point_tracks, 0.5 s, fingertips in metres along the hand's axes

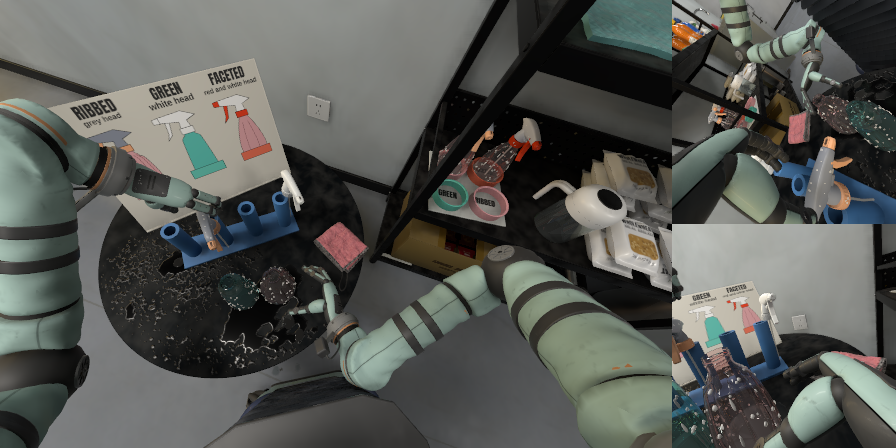R -81 146 543, -88 -4 48, 28 -85 45, 81, tips 13 -10 103, 18 87 105, 4 89 106. L -256 -25 437, -12 24 96, -99 -4 -11, 54, tips 13 -6 104, 17 -73 105, 3 -73 105. Base. Head -12 34. Camera 636, 10 -43 -90
0: (347.5, 298.4, 0.486)
1: (290.8, 311.3, 0.520)
2: (306.3, 267.4, 0.565)
3 thumb: (0.013, -0.010, 0.103)
4 index: (0.018, 0.087, 0.105)
5 middle: (0.004, 0.089, 0.106)
10: (151.3, 181.7, 0.321)
11: (170.0, 207.8, 0.432)
12: (213.9, 209.9, 0.441)
13 thumb: (0.013, -0.006, 0.104)
14 index: (0.017, -0.073, 0.105)
15 middle: (0.003, -0.073, 0.105)
base: (0.000, 0.000, 0.000)
head: (-0.202, 0.600)

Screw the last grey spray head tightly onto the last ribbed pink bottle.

0: (322.7, 291.4, 0.496)
1: (268.8, 304.7, 0.531)
2: (285.2, 262.5, 0.575)
3 thumb: (0.013, -0.007, 0.104)
4 index: (0.018, 0.082, 0.106)
5 middle: (0.004, 0.084, 0.106)
10: (179.6, 193.2, 0.384)
11: (186.9, 218.8, 0.491)
12: (224.8, 224.4, 0.498)
